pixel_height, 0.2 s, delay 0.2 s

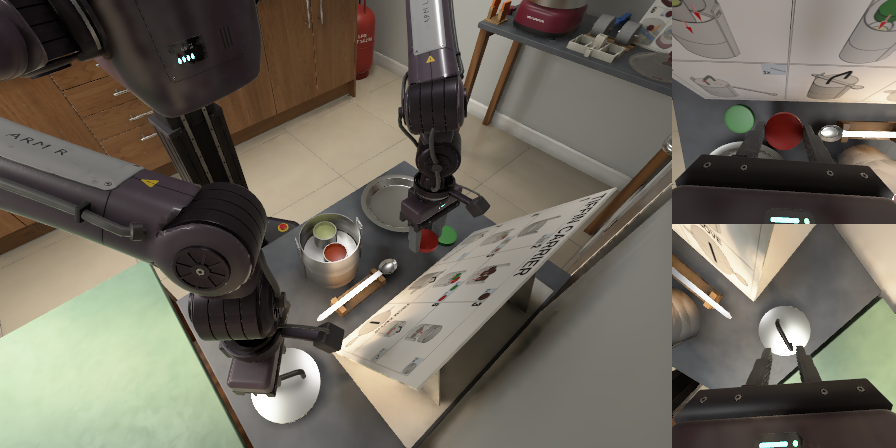R -101 492 133, 0 100 0, -6 0 -100, 34. L 169 546 389, 7 99 -10, -82 0 -58, 53. Camera 612, -2 78 62, 100 3 0

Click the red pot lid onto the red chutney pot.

R276367098500467500500 L402222135500510500490
